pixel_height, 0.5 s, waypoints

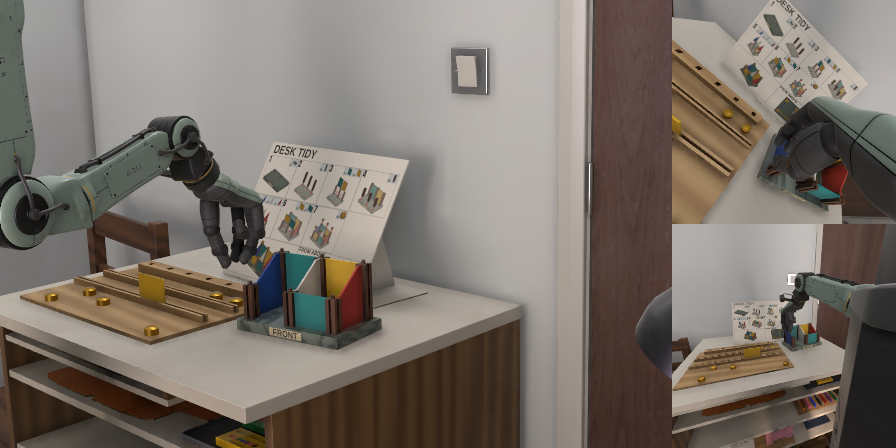R -199 452 1858, 4 100 2, 64 -4 76, 15, tips 19 39 148, 31 73 150, 8 73 150, -13 48 79. Base. Camera 581, -1 21 98, 100 4 0

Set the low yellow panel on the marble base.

R149258100500509503499t500501500i500500500m500500500r500500499 B500500500
